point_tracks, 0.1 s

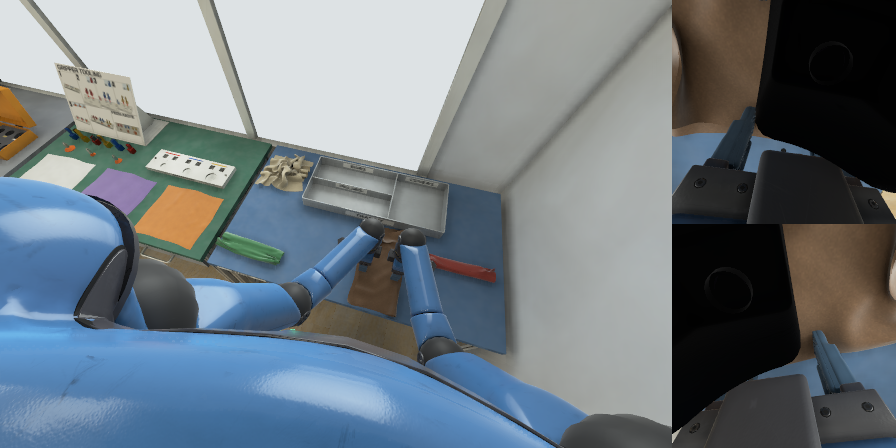R 221 164 929, 0 52 86, 29 -82 49, 62. L 108 135 945, 1 51 86, -28 82 -49, 62. Base. Camera 896, 0 -51 -86
0: (402.8, 254.4, 0.826)
1: (393.3, 278.3, 0.908)
2: (397.3, 257.9, 0.949)
10: (367.2, 245.0, 0.842)
11: (361.4, 269.2, 0.925)
12: (366.4, 249.5, 0.965)
base: (0.000, 0.000, 0.000)

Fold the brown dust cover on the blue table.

0: (402.5, 255.2, 0.829)
1: (393.1, 278.9, 0.912)
2: (397.1, 258.5, 0.952)
10: (367.1, 245.3, 0.844)
11: (361.3, 269.4, 0.927)
12: (366.4, 249.7, 0.967)
